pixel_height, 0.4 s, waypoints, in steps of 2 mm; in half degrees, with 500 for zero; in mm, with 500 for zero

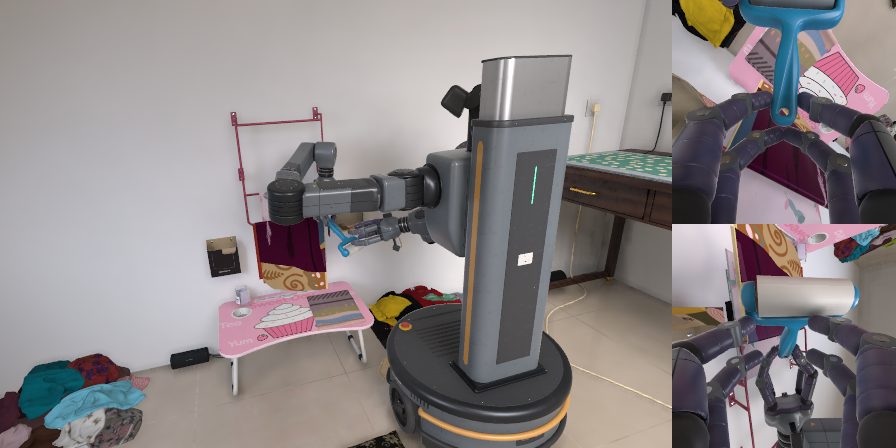R 55 507 1375, -90 27 34, -37 -4 -93, 57, tips 22 -40 176, 22 36 175, -22 36 176, -22 -36 176. L -66 458 1429, -8 100 4, -52 0 -85, 23, tips 22 22 176, 22 -21 176, -22 -8 172, -22 8 172. Camera 1102, -2 32 95, 100 5 0

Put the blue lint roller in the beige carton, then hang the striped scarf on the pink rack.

R356233297500500501493t500504500i500498500m500497500r500502500 L324219322500500499485t500492497i500513495m500499499r500501499
